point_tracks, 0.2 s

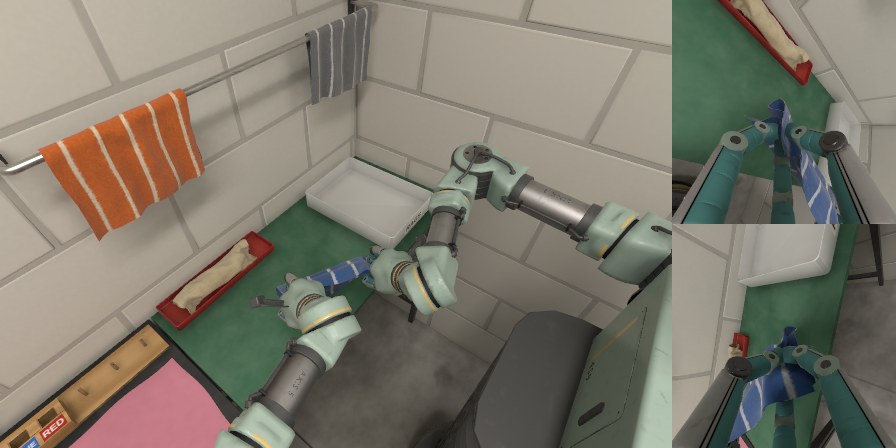R 82 91 812, -30 -5 95, 28 95 13, 0, tips 0 -6 147, 6 1 146, -9 7 149. L -92 144 755, -35 -2 94, -33 -93 -15, 3, tips 0 9 147, 8 -6 146, -7 -7 148. Base. Camera 1625, -3 -70 -72
0: (396.0, 272.7, 0.697)
1: (370.4, 259.1, 0.810)
2: (372.8, 267.4, 0.813)
3: (0.000, -0.006, 0.147)
4: (0.006, 0.001, 0.146)
5: (-0.009, 0.007, 0.149)
10: (306.8, 305.5, 0.642)
11: (289.3, 286.8, 0.753)
12: (293.1, 296.7, 0.756)
13: (0.000, 0.009, 0.147)
14: (0.008, -0.006, 0.146)
15: (-0.007, -0.007, 0.148)
base: (0.000, 0.000, 0.000)

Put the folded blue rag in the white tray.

0: (393.3, 273.0, 0.681)
1: (368.8, 248.2, 0.795)
2: (376.0, 278.7, 0.802)
3: (0.000, 0.026, 0.122)
4: (-0.031, -0.018, 0.108)
5: (0.033, -0.019, 0.107)
10: (300.3, 300.5, 0.637)
11: (283.5, 272.8, 0.748)
12: (293.2, 301.6, 0.755)
13: (0.000, -0.024, 0.122)
14: (-0.027, 0.016, 0.111)
15: (0.032, 0.018, 0.107)
